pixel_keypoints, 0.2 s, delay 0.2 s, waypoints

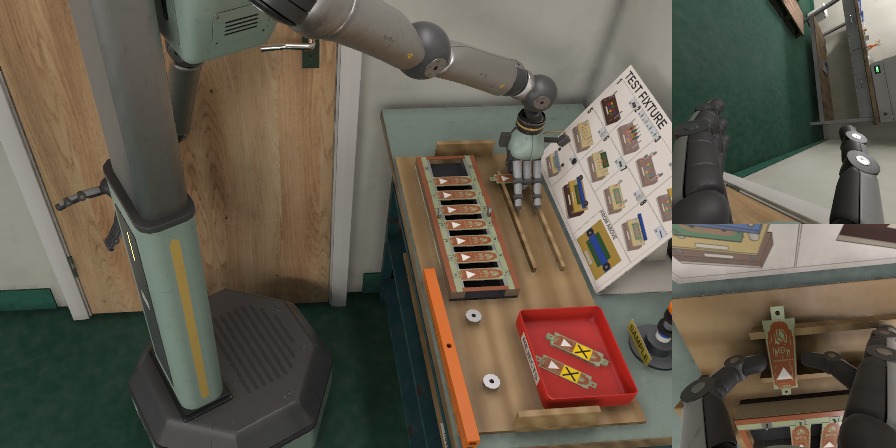R 413 -102 1578, -3 73 69, 8 69 -72, 35, tips 0 -27 128, 23 98 133, 0 25 131, -23 103 129. L -598 1 1643, -66 75 -10, -61 -60 -52, 126, tips 0 76 145, 23 -74 147, 0 -74 147, -23 -74 147. Base. Camera 1845, 3 -70 -71

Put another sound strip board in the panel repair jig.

R688370500673423499679443502t500504501i500505496m500496500r500501500 L287444500 B500500500
